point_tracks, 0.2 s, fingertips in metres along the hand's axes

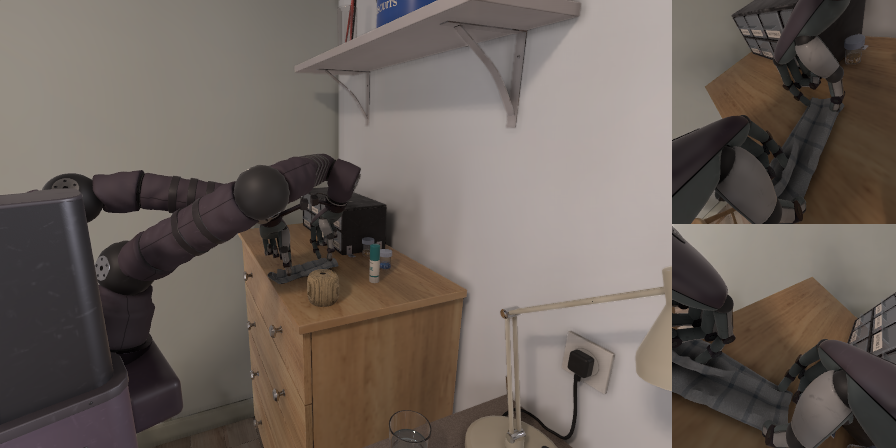R -35 92 1102, 6 99 9, -57 -4 82, 23, tips 15 14 140, 15 70 141, 7 35 80, -9 32 70, -22 32 62. L -127 119 1009, 19 98 11, 9 9 -99, 24, tips 15 -14 140, 15 -70 141, 6 -35 80, -9 -32 70, -22 -32 62. Camera 410, 0 -97 -26
0: (320.2, 213.5, 1.091)
1: (327.0, 254.9, 1.084)
2: (319.1, 253.3, 1.120)
3 thumb: (0.015, 0.014, 0.140)
4 index: (0.015, 0.070, 0.141)
5 middle: (0.007, 0.035, 0.080)
6 ring: (-0.009, 0.032, 0.070)
7 little: (-0.022, 0.032, 0.062)
10: (278.7, 223.8, 0.996)
11: (287.6, 269.0, 0.988)
12: (288.1, 265.6, 1.031)
13 thumb: (0.015, -0.014, 0.140)
14 index: (0.015, -0.070, 0.141)
15 middle: (0.006, -0.035, 0.080)
16 ring: (-0.009, -0.032, 0.070)
17 little: (-0.022, -0.032, 0.062)

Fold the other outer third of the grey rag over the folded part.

0: (321.4, 211.5, 1.081)
1: (327.0, 253.4, 1.080)
2: (318.8, 251.0, 1.115)
3 thumb: (0.015, 0.013, 0.140)
4 index: (0.015, 0.070, 0.140)
10: (280.3, 220.7, 0.987)
11: (289.3, 266.1, 0.986)
12: (289.6, 261.9, 1.029)
13 thumb: (0.015, -0.013, 0.140)
16 ring: (-0.009, -0.032, 0.071)
